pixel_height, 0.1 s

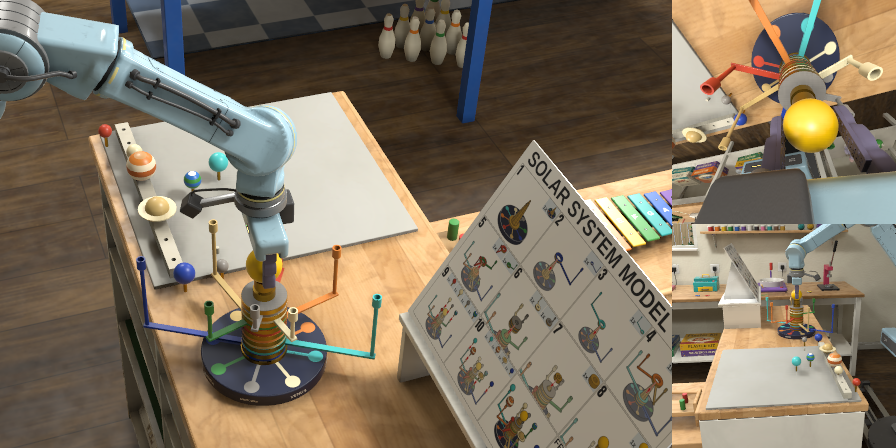R -61 1047 1138, 0 100 0, 26 0 -97, 49. Base. Camera 1236, 3 66 75, 100 -4 0

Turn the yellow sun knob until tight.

R268252189500555500498 B500500500
